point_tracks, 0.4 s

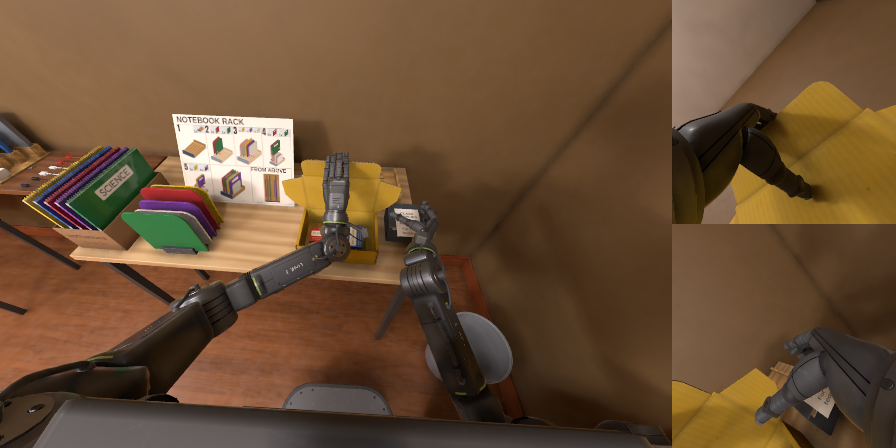R 193 -37 584, -40 -64 65, 92 -28 29, 81, tips 13 -11 103, 18 89 104, 3 90 105, -11 90 102, -24 88 86. L 20 -136 593, 8 -74 67, 0 68 74, 81, tips 12 10 103, 18 -93 102, 3 -89 105, -10 -90 102, -24 -89 85. Base. Head 3 50. Camera 608, 0 -65 -76
0: (441.6, 241.0, 0.505)
1: (392.7, 214.0, 0.569)
2: (424.5, 204.0, 0.598)
3: (0.013, -0.011, 0.103)
4: (0.018, 0.089, 0.104)
5: (0.003, 0.090, 0.105)
6: (-0.011, 0.090, 0.102)
7: (-0.024, 0.088, 0.086)
10: (339.8, 202.0, 0.512)
11: (342.2, 186.7, 0.630)
12: (343.1, 154.4, 0.556)
13: (0.012, 0.010, 0.103)
14: (0.018, -0.093, 0.102)
15: (0.003, -0.089, 0.105)
16: (-0.010, -0.090, 0.102)
17: (-0.024, -0.089, 0.085)
base: (0.000, 0.000, 0.000)
head: (0.048, 0.868)

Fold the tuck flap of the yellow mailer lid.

0: (441.6, 240.9, 0.506)
1: (392.7, 213.9, 0.570)
2: (424.4, 204.0, 0.599)
3: (0.013, -0.010, 0.103)
10: (338.5, 219.9, 0.514)
11: (341.0, 204.2, 0.635)
12: (341.9, 173.1, 0.566)
13: (0.013, 0.011, 0.103)
14: (0.018, -0.077, 0.107)
15: (0.003, -0.089, 0.106)
17: (-0.024, -0.088, 0.086)
base: (0.000, 0.000, -0.001)
